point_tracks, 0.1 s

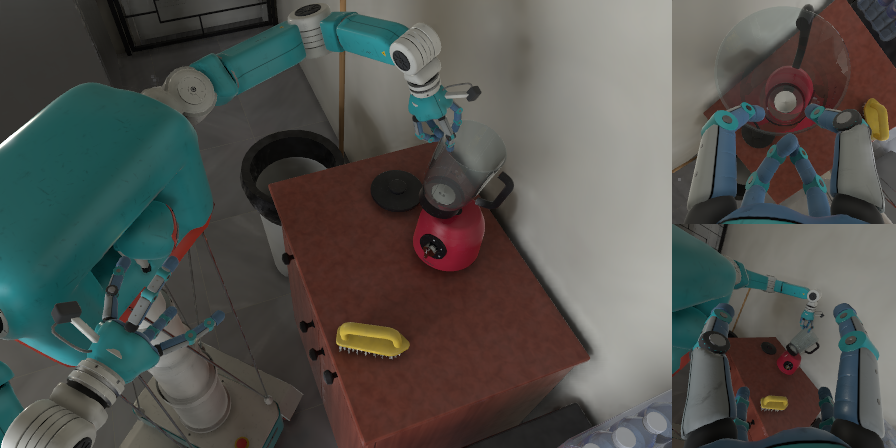R -221 89 692, 41 -68 60, 87 48 -5, 126, tips 0 -73 123, 72 0 123, 0 72 123, -72 0 123. L 213 -181 1075, 34 61 72, 40 60 -69, 17, tips 0 39 124, 36 0 123, 0 9 105, -5 0 116. Camera 1113, 0 -60 -80
0: (108.0, 366.6, 0.620)
1: (122.3, 263.4, 0.696)
2: (216.2, 317.3, 0.688)
3: (0.000, -0.073, 0.123)
4: (0.072, 0.000, 0.123)
5: (0.000, 0.072, 0.123)
6: (-0.072, 0.000, 0.123)
10: (425.5, 89.9, 0.988)
11: (443.0, 140.0, 1.062)
12: (433.3, 131.5, 1.087)
13: (0.000, 0.039, 0.124)
14: (0.036, 0.000, 0.123)
15: (0.000, 0.009, 0.105)
16: (-0.005, 0.000, 0.116)

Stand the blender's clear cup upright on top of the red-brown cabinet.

0: (109.4, 366.6, 0.620)
1: (123.6, 263.4, 0.696)
2: (217.5, 317.4, 0.689)
10: (425.6, 92.0, 0.993)
11: (445.0, 142.6, 1.062)
12: (433.2, 132.4, 1.094)
13: (0.000, 0.037, 0.123)
14: (0.037, 0.000, 0.123)
15: (-0.001, -0.001, 0.115)
16: (-0.004, 0.000, 0.117)
